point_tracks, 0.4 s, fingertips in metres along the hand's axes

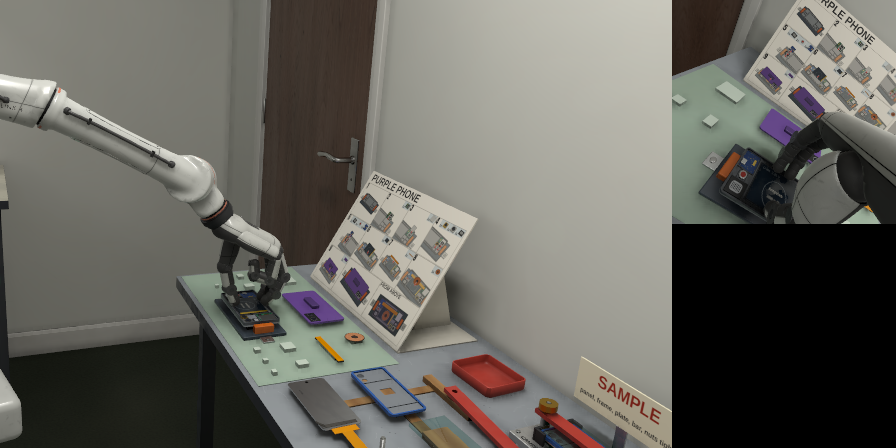R -179 149 1474, -8 95 29, 90 -5 43, 40, tips 21 36 176, 34 97 178, 9 98 177, -14 60 85, -31 57 77. Base. Camera 1395, 8 -96 -28
0: (251.0, 240.0, 1.439)
1: (234.2, 296.3, 1.461)
2: (262.1, 293.5, 1.487)
3 thumb: (0.021, 0.036, 0.176)
4 index: (0.034, 0.097, 0.178)
5 middle: (0.009, 0.098, 0.177)
6 ring: (-0.014, 0.060, 0.085)
7 little: (-0.031, 0.057, 0.077)
base: (0.000, 0.000, 0.000)

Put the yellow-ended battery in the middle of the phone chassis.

0: (251.3, 239.0, 1.438)
1: (232.5, 295.5, 1.459)
2: (264.1, 292.3, 1.488)
3 thumb: (0.021, 0.031, 0.176)
4 index: (0.033, 0.101, 0.178)
5 middle: (0.009, 0.101, 0.178)
6 ring: (-0.014, 0.059, 0.091)
7 little: (-0.030, 0.056, 0.084)
